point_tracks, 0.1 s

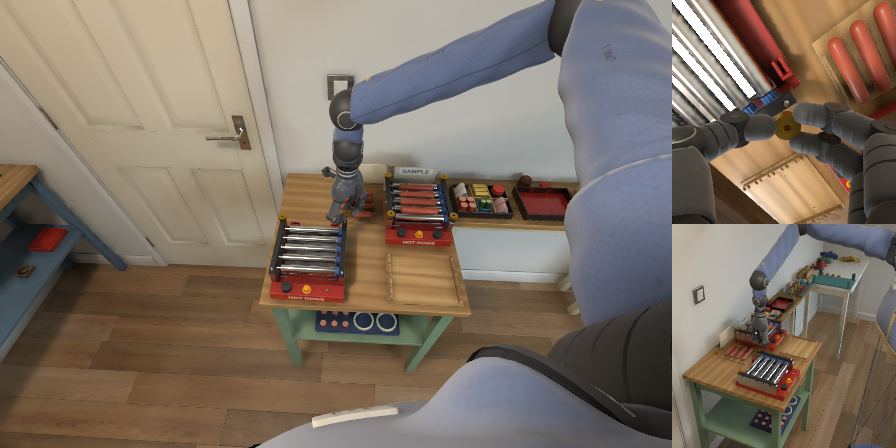R 32 -26 962, 1 63 78, 66 -59 47, 13, tips 0 -18 158, 15 17 160, -15 16 160. Base. Head -19 51. Camera 871, 0 -63 -78
0: (345.9, 187.1, 0.869)
1: (341.8, 217.6, 0.955)
2: (348.5, 211.6, 0.970)
3: (0.000, -0.018, 0.158)
4: (0.015, 0.017, 0.160)
5: (-0.015, 0.016, 0.160)
base: (0.000, 0.000, 0.000)
head: (-0.333, 0.887)

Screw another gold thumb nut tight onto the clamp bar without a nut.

0: (345.3, 187.9, 0.873)
1: (342.6, 217.0, 0.962)
2: (346.7, 213.4, 0.971)
3: (0.000, -0.012, 0.155)
4: (0.015, 0.011, 0.158)
5: (-0.015, 0.011, 0.158)
